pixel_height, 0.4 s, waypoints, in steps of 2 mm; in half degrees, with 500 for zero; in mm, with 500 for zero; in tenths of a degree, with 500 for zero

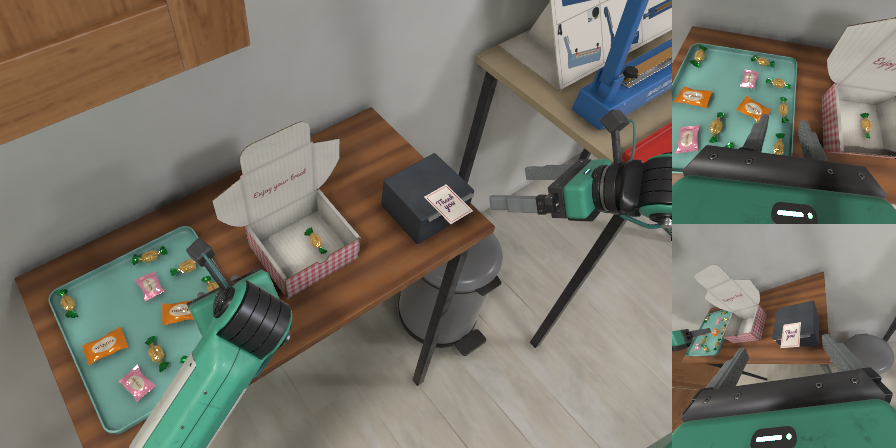R 276 671 554, -72 53 45, 65 28 71, 110. L -173 762 425, -37 73 58, 85 1 52, 45. Base. Camera 1651, 0 81 59, 100 0 0

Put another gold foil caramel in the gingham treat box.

R516186490500500500500 L151346441514491508504 B500500500
